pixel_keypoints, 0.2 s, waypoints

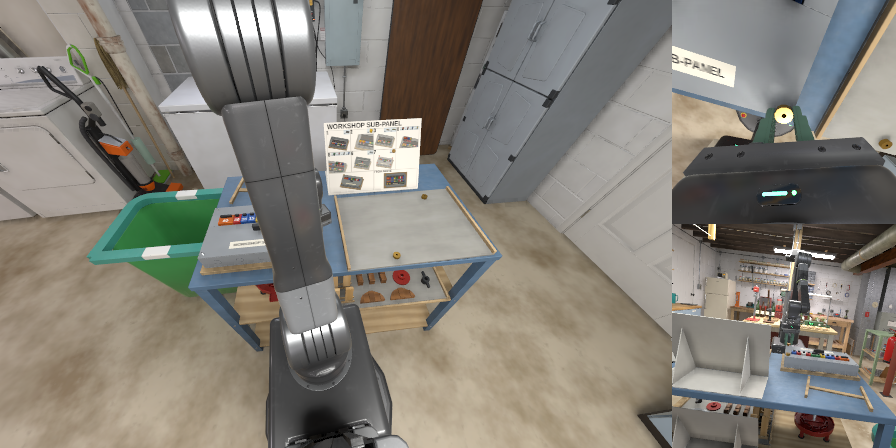R -72 53 726, 0 68 74, 87 -37 33, 24. Camera 667, 0 -67 -74

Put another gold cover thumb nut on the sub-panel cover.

R474484501474525507480521496
